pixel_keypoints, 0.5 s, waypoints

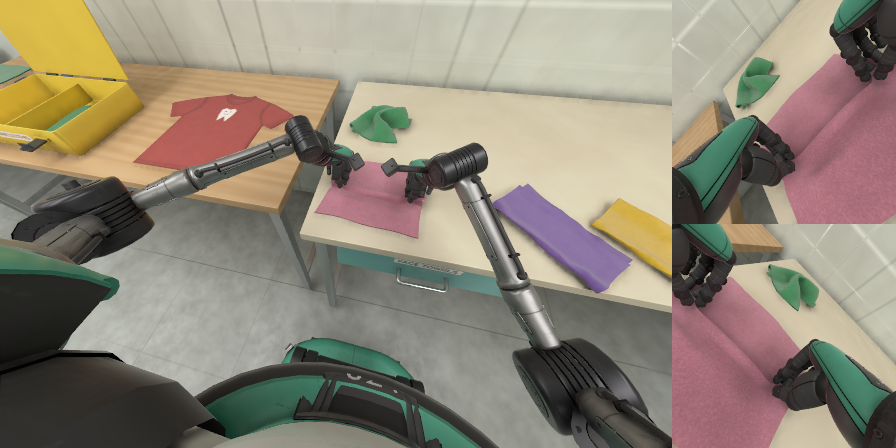R 193 -75 577, 3 54 84, 8 -84 54, 1, tips 16 36 125, 22 51 126, 5 52 126, -13 47 121, -27 49 109. L 16 -117 615, 4 55 83, -52 73 -45, 0, tips 16 -37 125, 21 -51 126, 5 -53 125, -12 -47 122, -27 -49 109. Base. Head 14 49. Camera 1266, -4 -55 -83

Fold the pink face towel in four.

R591385454577448465576442459t504538481i496478489m500490494r500500500l500501500 L503366459503427469506422464t504463481i498520490m500509495r500499500l500499500 B500500500
